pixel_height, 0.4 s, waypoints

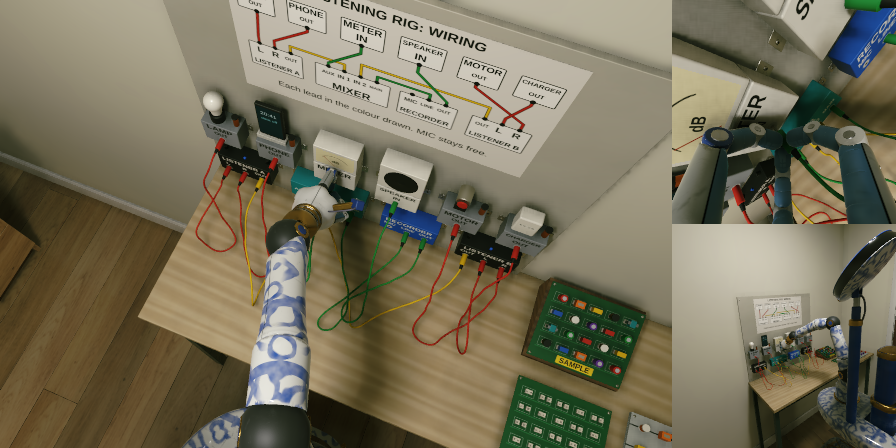R 1 1044 501, 28 66 70, -25 75 -61, 8, tips 0 -11 131, 12 5 132, -12 5 132. Base. Camera 1282, 1 93 38, 100 -1 0

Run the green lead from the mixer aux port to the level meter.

R329188239500500500492t500500501i485497489m515498489 B500500500
